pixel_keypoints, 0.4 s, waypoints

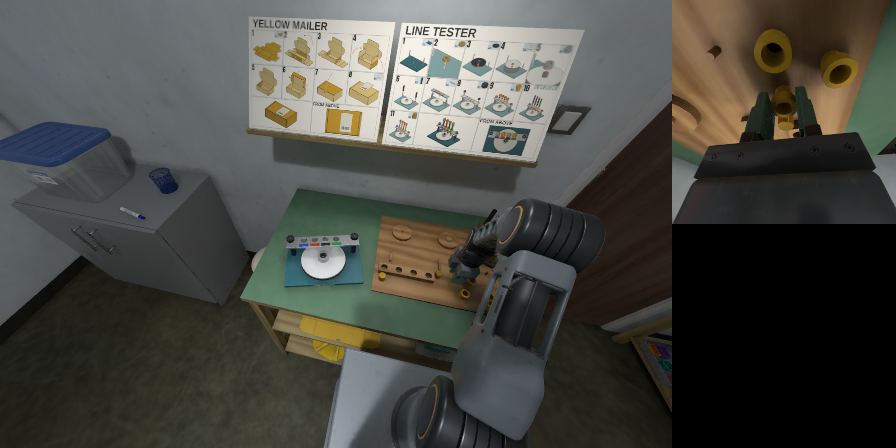R 417 178 816, -1 67 74, -25 72 -65, 28. Base. Camera 774, 0 -67 -74

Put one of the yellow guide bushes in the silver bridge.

R624530462609555463610569470 B500500500
